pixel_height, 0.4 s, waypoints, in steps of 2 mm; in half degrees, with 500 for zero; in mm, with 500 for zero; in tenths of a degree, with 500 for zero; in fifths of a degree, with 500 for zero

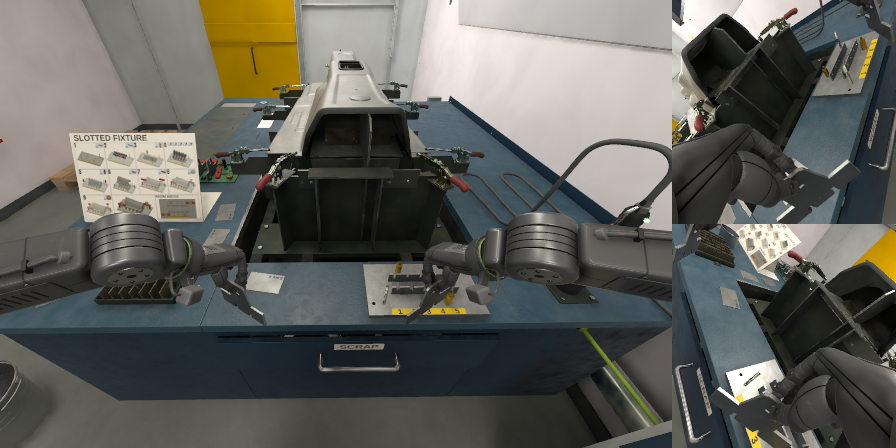R 183 394 289, 0 100 0, -51 0 86, 0, tips 12 32 105, 20 44 106, 4 45 105, -9 36 47, -18 35 43. L -187 394 288, 0 100 0, -50 0 -86, 0, tips 13 -33 105, 21 -45 106, 5 -46 106, -9 -36 47, -18 -35 43. Base. Head 0 40. Camera 1331, 0 65 76, 100 0 0

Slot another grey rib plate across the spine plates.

R433284469500500500500t503518493i497489496m500493496r500500500l501499501 L235284469500500500500t502481492i497508496m499509495r501501501l501501501 B519403509 E501500
